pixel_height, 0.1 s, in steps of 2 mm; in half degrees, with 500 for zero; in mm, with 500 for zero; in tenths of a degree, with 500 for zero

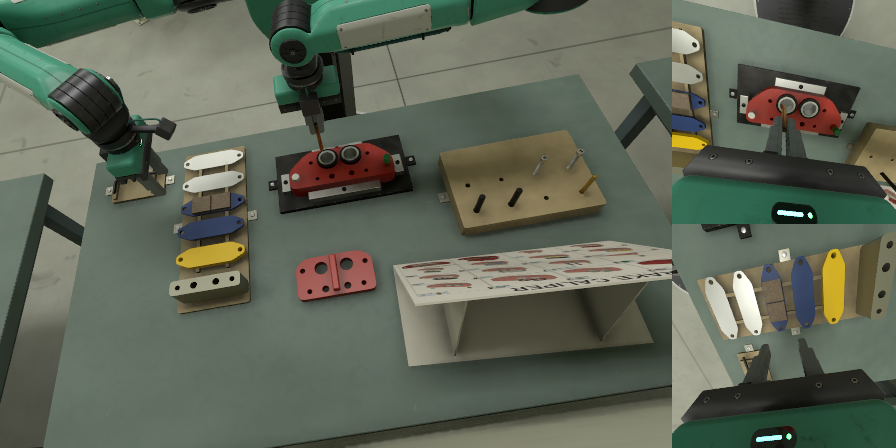R -413 588 418, 0 100 0, 14 0 -99, 41. L -105 586 521, 0 100 0, 99 0 14, 7. Base. Camera 1541, -10 89 45, 99 11 0

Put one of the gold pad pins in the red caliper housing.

R158179477 L303133472500500501493 B500500500
